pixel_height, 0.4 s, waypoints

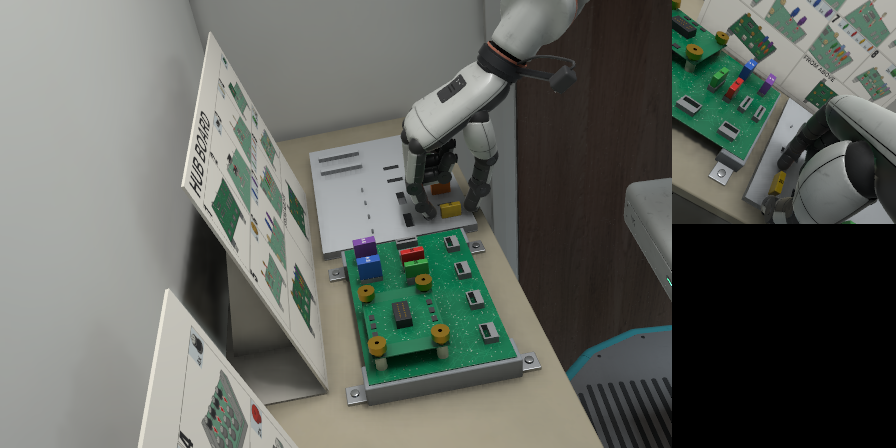R 73 539 790, -2 100 0, -100 -2 -9, 21, tips 21 37 177, 23 96 178, 8 62 105, -14 57 94, -31 56 84. Camera 561, -10 57 82, 99 17 0

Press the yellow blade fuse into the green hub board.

R449202022500500500490t500508500i501493500m501500500r499500499l500500500
